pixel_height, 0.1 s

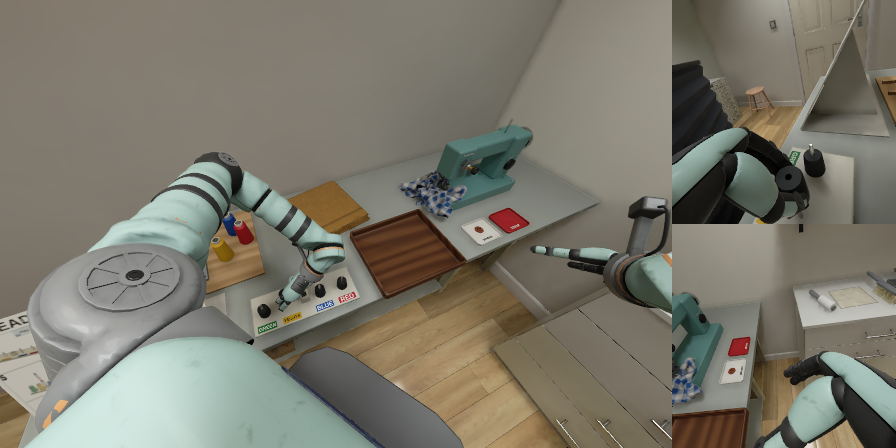R 384 344 217, -26 67 69, 93 36 0, 81, tips 13 -10 103, 18 89 104, 3 90 105. L -160 600 260, -47 86 19, 39 1 92, 22, tips 13 -20 104, 18 -53 105, 3 -56 105. Base. Head 32 47. Camera 683, -2 76 66, 100 2 0

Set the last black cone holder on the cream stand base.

R557254340500500500500 L283294083500500500485t501487497i499507498m500506498 B500500500
